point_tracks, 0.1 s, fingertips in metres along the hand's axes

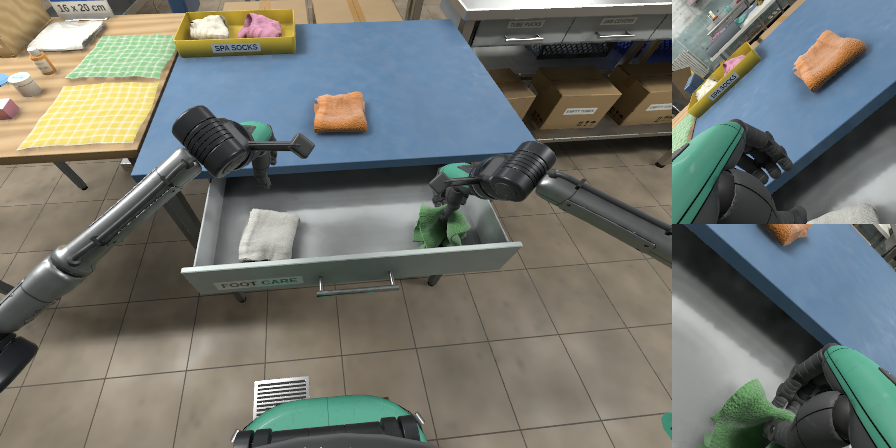R 215 -32 622, -1 60 80, -16 -79 60, 5, tips 16 30 126, 20 51 122, 5 50 119, -12 54 121, -28 49 110. L -128 -100 570, 0 44 90, -2 90 -44, 37, tips 15 -21 124, 21 -72 125, 4 -73 125, -12 -73 122, -28 -75 109. Base. Head -5 47. Camera 1267, 1 -57 -82
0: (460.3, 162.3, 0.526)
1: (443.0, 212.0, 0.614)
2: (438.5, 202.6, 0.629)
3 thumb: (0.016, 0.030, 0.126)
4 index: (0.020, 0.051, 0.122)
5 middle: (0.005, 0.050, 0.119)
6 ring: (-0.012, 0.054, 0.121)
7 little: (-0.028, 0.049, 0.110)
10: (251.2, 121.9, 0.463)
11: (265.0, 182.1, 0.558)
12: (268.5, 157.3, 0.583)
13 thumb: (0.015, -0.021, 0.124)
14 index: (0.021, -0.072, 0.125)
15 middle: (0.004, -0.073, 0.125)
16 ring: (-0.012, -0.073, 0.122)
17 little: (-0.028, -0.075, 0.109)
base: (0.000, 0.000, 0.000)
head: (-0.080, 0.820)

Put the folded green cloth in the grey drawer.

0: (455.3, 160.8, 0.543)
1: (439.6, 209.9, 0.630)
2: (436.1, 202.9, 0.642)
3 thumb: (0.016, 0.044, 0.123)
4 index: (0.020, 0.044, 0.118)
5 middle: (0.005, 0.045, 0.117)
6 ring: (-0.013, 0.053, 0.122)
10: (251.1, 121.9, 0.463)
11: (265.0, 182.2, 0.558)
12: (268.5, 157.3, 0.583)
15 middle: (0.004, -0.073, 0.126)
17 little: (-0.028, -0.074, 0.109)
